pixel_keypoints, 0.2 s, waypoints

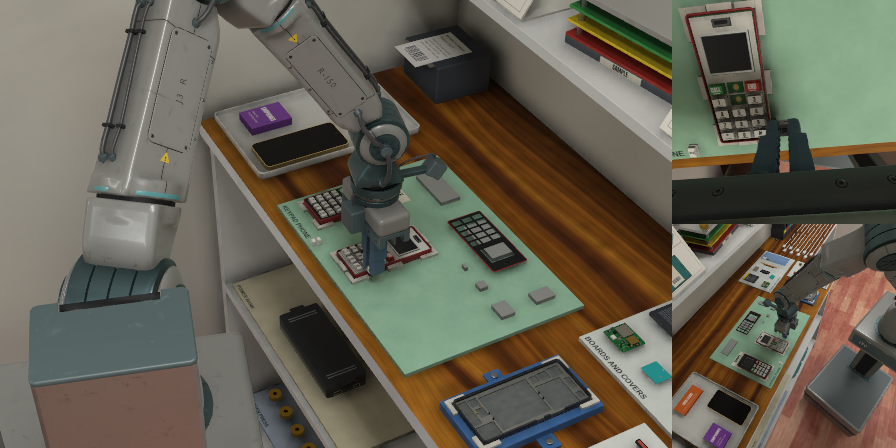R 53 54 1579, 0 77 63, 45 57 -69, 8. Base. Camera 1094, 0 -77 -64

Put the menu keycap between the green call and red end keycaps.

R544432516534530511550534520 B500500500
